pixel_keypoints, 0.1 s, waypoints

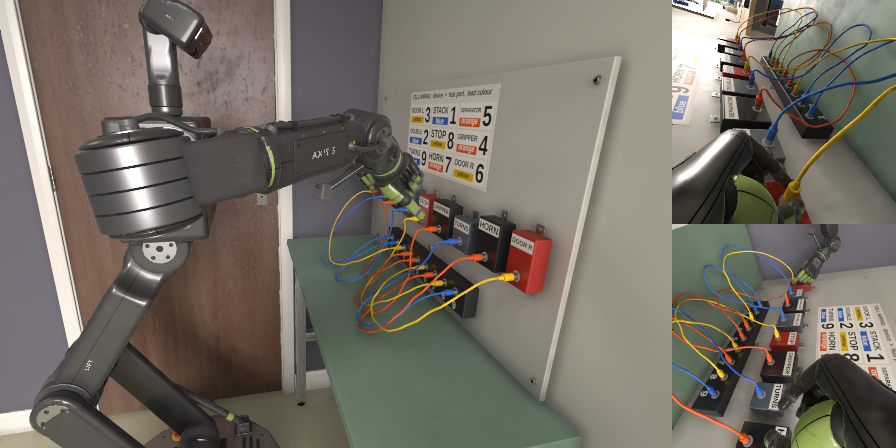R 149 -25 683, 67 66 33, -9 -38 92, 12, tips 15 28 124, 15 65 125, 6 44 74, -10 40 66, -22 39 60. L 134 -129 1368, 54 76 37, -22 -29 93, 4, tips 20 -34 124, 17 -61 125, 7 -45 63, -10 -43 56, -21 -42 51. Base. Camera 497, 2 -96 -29

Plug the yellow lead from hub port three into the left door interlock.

R538409500582484497576473504t500500500i500500500m500500500r500500500l500501500 L518407500534445504537448496t499501500i500498500m500500500r500500500l500500500 B500500500
